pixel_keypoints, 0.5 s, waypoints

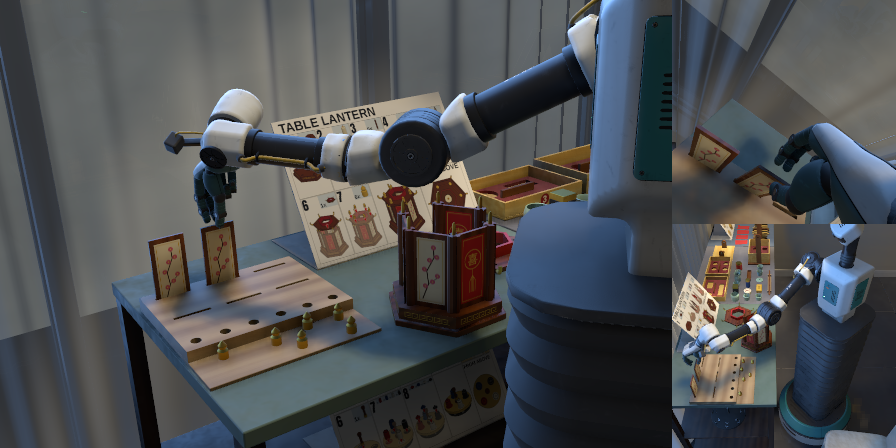R -214 -12 1361, 5 93 36, -52 -28 81, 20, tips 15 29 125, 24 64 125, 7 64 126, -10 40 66, -21 39 60. Base. Camera 611, -5 -93 -36

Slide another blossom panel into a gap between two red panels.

R374418508387519507376508510t500499501m500500500r500500500l500500500 B500500500
